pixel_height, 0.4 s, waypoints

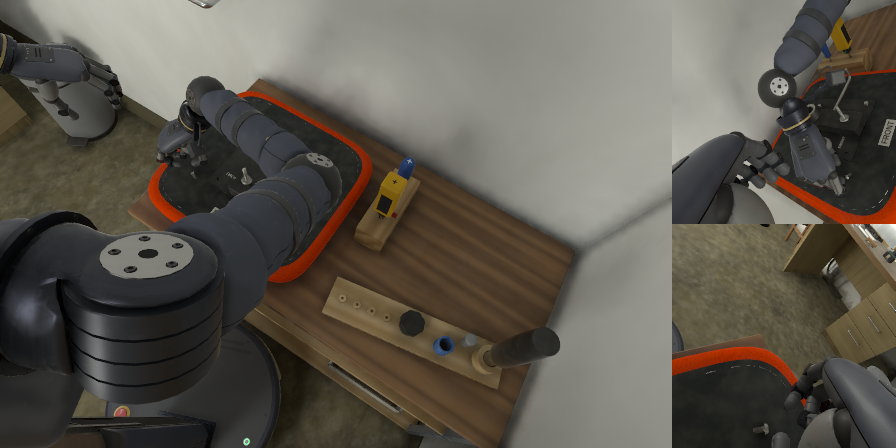R -287 802 516, 11 99 -1, -99 11 -3, 11, tips 17 29 106, 17 66 108, 6 44 74, -10 40 66, -22 39 59. L -403 602 505, 10 99 4, -92 10 -37, 61, tips 15 -9 125, 21 -85 126, 4 -85 125, -12 -86 122, -27 -88 109. Base. Camera 902, 5 90 43, 100 -6 0

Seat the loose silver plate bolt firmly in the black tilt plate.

R189168089497467509501t500500500i500500500m500500499r500499499l500500500 L092106300t500500500i500499500m500500500r500500500l500500500 B500500500
